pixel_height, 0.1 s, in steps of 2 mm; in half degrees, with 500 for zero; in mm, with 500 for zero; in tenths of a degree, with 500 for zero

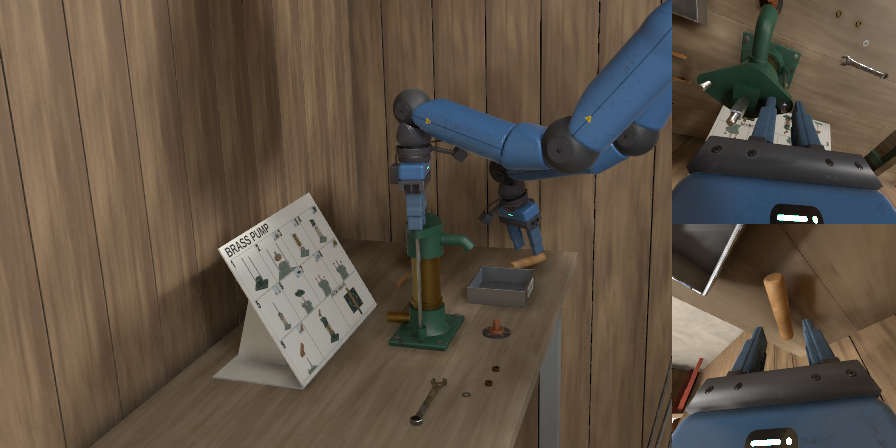R 435 650 1979, 29 94 19, -56 0 83, 52. L 131 458 1594, 0 100 0, -24 0 -97, 25. Base. Camera 1497, -2 27 96, 100 6 0

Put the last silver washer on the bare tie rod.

R527245424 L416213527500500500505 B500500500
